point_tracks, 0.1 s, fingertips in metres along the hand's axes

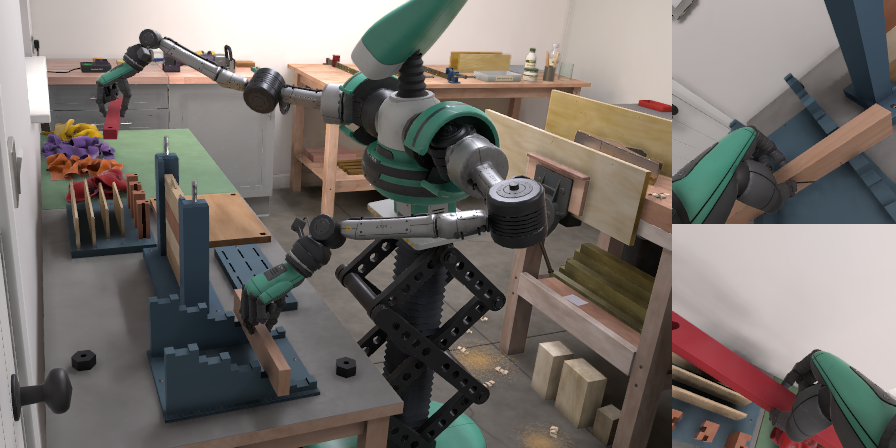R -603 -302 1865, -6 93 35, -97 3 -25, 15, tips 15 25 124, 15 66 125, 7 45 63, -10 43 56, -22 42 51. L -142 191 1273, -14 93 33, 92 -1 40, 5, tips 15 -31 124, 16 -60 125, 6 -44 70, -10 -40 62, -21 -39 57. Base. Camera 737, 6 -93 -36
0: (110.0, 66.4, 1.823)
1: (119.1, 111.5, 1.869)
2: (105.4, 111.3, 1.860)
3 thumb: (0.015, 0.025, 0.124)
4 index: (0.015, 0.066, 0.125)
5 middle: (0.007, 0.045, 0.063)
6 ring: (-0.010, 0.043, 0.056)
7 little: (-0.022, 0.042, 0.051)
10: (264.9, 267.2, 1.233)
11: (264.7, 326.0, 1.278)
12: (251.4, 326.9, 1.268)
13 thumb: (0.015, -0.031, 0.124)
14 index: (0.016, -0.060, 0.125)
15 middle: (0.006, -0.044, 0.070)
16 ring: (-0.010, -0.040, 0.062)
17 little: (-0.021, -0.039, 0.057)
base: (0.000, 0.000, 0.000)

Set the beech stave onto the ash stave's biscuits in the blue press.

0: (110.2, 66.0, 1.822)
1: (116.4, 111.0, 1.867)
2: (108.5, 110.9, 1.862)
3 thumb: (0.020, 0.066, 0.106)
4 index: (0.023, 0.028, 0.106)
10: (265.6, 260.4, 1.228)
11: (263.8, 319.8, 1.272)
12: (253.3, 320.4, 1.264)
13 thumb: (0.020, -0.070, 0.104)
14 index: (0.024, -0.023, 0.103)
15 middle: (0.006, -0.044, 0.067)
16 ring: (-0.010, -0.040, 0.059)
17 little: (-0.020, -0.040, 0.054)
